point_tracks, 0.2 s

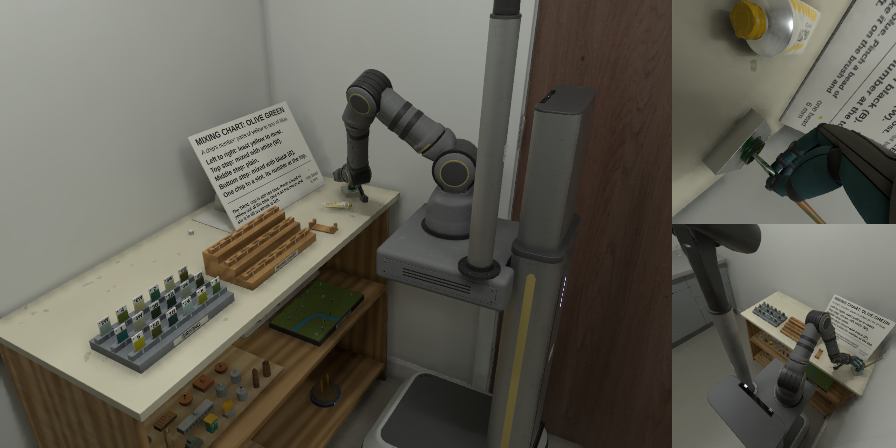R 50 -156 1756, 44 -13 89, -90 -4 44, 4, tips 13 31 105, 18 47 106, 4 48 105. Base. Camera 1535, -3 -89 -46
0: (334.0, 176.3, 1.650)
1: (354.2, 174.4, 1.751)
2: (347.3, 174.4, 1.761)
3: (0.013, 0.031, 0.105)
4: (0.018, 0.047, 0.106)
5: (0.004, 0.048, 0.105)
base: (0.000, 0.000, 0.000)

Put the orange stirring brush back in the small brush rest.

0: (331.3, 176.5, 1.650)
1: (351.1, 174.5, 1.752)
2: (345.4, 174.6, 1.761)
3: (0.014, 0.039, 0.103)
4: (0.017, 0.040, 0.104)
5: (0.004, 0.046, 0.104)
